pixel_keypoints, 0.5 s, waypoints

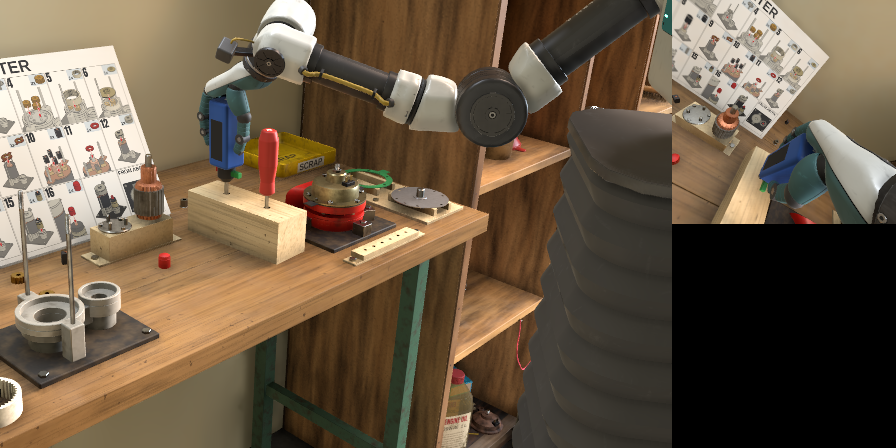R -175 -131 1331, -8 92 39, -76 -31 57, 45, tips 15 17 124, 21 77 126, 4 77 125, -13 78 122, -28 81 109. Base. Camera 557, 7 -92 -38

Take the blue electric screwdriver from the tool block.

R392263500398380505379370496t500513498i500490499m500493499r500491500l500490500 B500500500
